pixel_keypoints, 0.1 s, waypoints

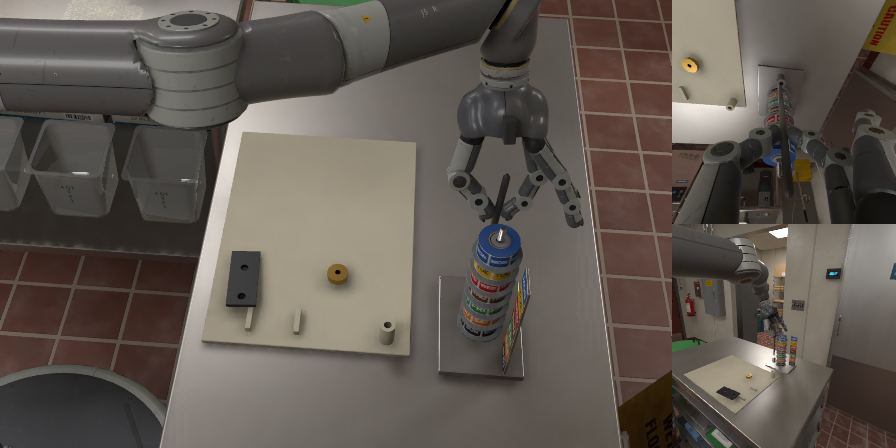R 215 -26 1210, 5 85 52, 100 -4 -4, 5, tips 0 -15 175, 30 102 174, 0 13 178, -30 95 177. Base. Camera 1137, 1 -62 -78

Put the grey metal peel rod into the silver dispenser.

R662352503651475503666474503t500507497i500505496m500489495 B500500500
